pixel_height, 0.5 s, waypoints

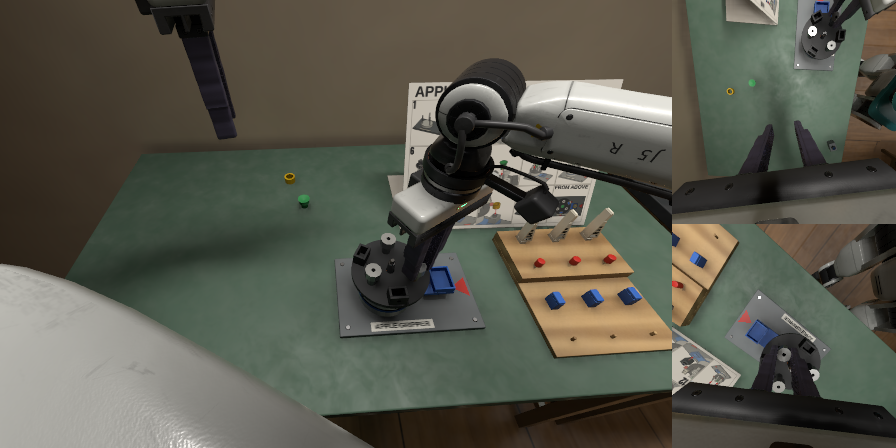R 128 385 249, 0 100 -1, -83 0 -56, 23. L -149 204 363, 0 100 0, 25 0 -97, 39. Base. Camera 511, 0 76 66, 100 0 0

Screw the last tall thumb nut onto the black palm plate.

R417265123500534500477 L224118308 B500500500
